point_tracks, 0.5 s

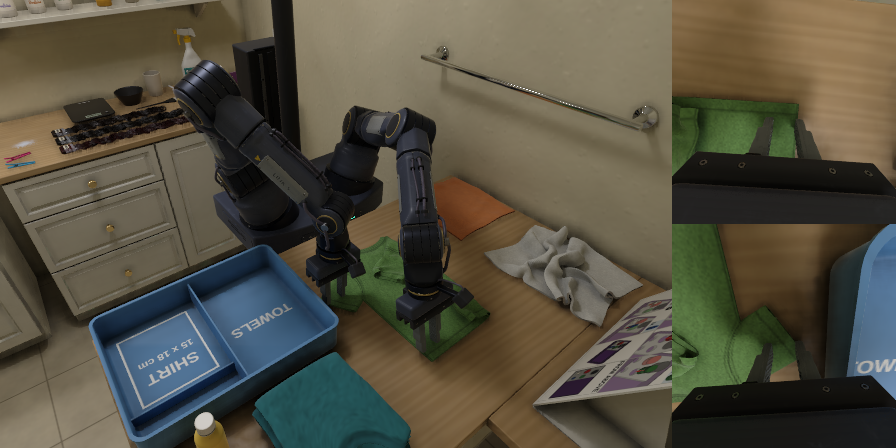R -5 157 963, 0 79 61, -80 36 -48, 29. L 184 233 863, 15 89 44, -80 36 -47, 28. Base. Camera 733, 0 -79 -61
0: (332.6, 253.0, 0.890)
1: (341.5, 288.5, 0.975)
2: (323.8, 298.3, 0.952)
10: (423.5, 290.2, 0.810)
11: (418.4, 345.3, 0.851)
12: (435.3, 333.4, 0.874)
base: (0.000, 0.000, 0.000)

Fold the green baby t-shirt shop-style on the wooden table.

0: (331.8, 256.2, 0.899)
1: (340.7, 291.1, 0.983)
2: (323.1, 300.8, 0.960)
10: (422.4, 294.3, 0.816)
11: (417.4, 348.8, 0.857)
12: (434.2, 337.0, 0.879)
